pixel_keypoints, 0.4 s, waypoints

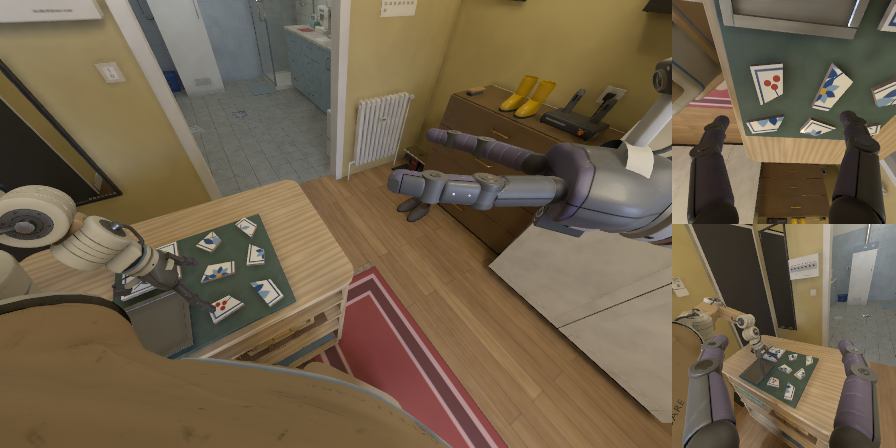R 86 -66 211, -88 -32 36, 48 -50 72, 126, tips 0 -74 146, 0 74 147. L -332 148 553, 22 50 84, -59 -62 52, 126, tips 0 75 146, 0 -74 147. Base. Camera 648, 2 -66 -75

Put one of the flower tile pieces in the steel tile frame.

R752443500 L332577504366571493380630515t500486500i500516500
